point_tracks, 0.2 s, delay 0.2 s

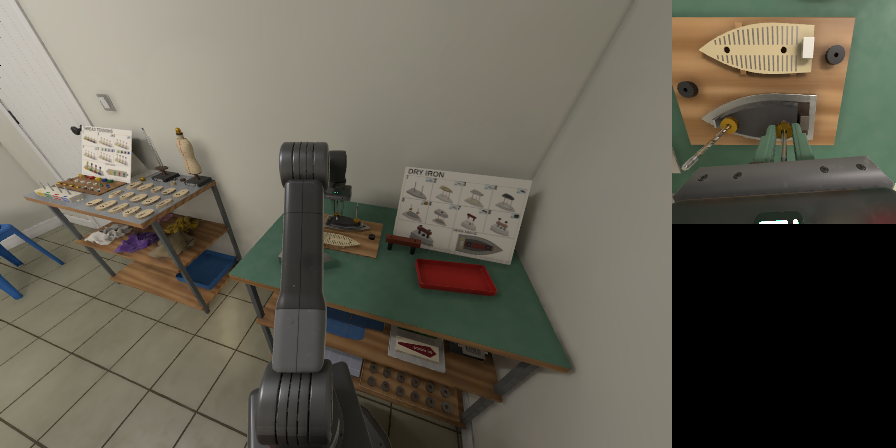R 5 -50 954, 0 80 59, -98 -11 16, 22. Camera 603, 0 -80 -60
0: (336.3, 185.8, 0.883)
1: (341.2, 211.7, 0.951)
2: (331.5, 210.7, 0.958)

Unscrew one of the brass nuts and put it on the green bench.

0: (336.4, 170.2, 0.843)
1: (338.8, 198.2, 0.913)
2: (333.9, 197.7, 0.916)
